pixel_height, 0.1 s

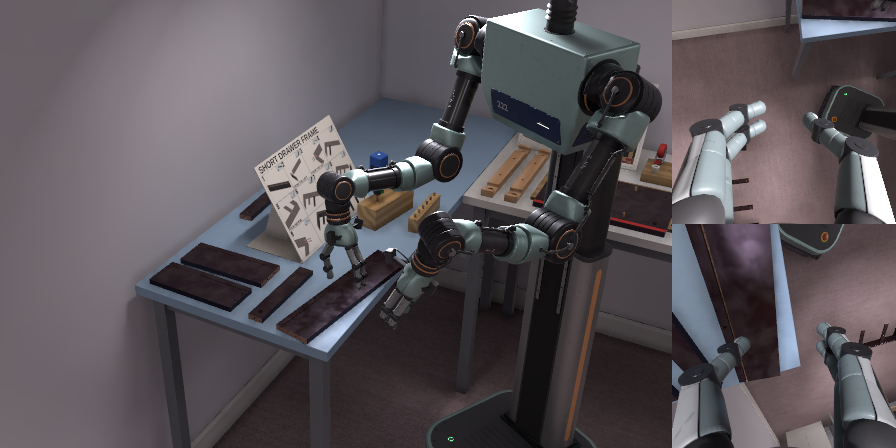R 25 1157 1704, 11 98 -17, 79 -19 -58, 77, tips 0 -48 147, 12 46 154, -12 46 154. L 130 1019 1364, -29 93 22, 62 1 78, 40, tips 0 29 146, 12 -28 147, -12 -28 147. Base. Camera 1270, 0 51 86, 100 0 0

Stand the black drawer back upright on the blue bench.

R340273096512501507549t500475496i500524494m500524494 L397312252500500500499t500500500i500500500m500500500 B500500500
